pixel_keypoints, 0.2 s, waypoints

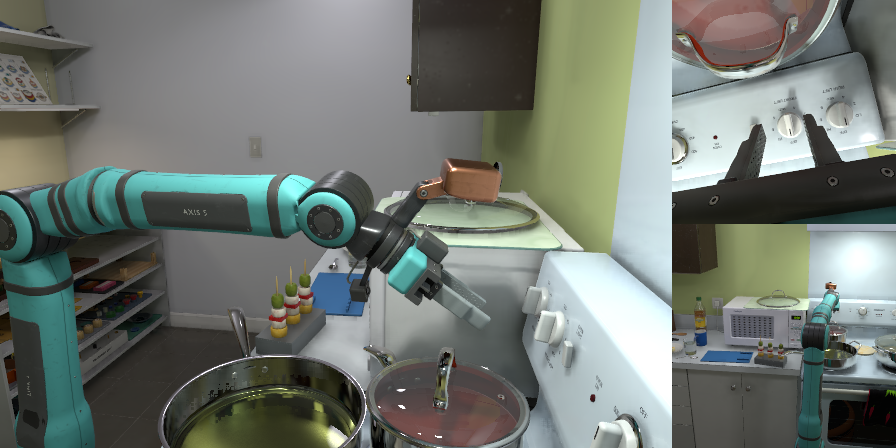R 181 111 623, 81 59 -2, 20 -23 95, 44. Base. Camera 491, -2 -97 -23

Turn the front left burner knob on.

R566546497644643499639613499 B500500500
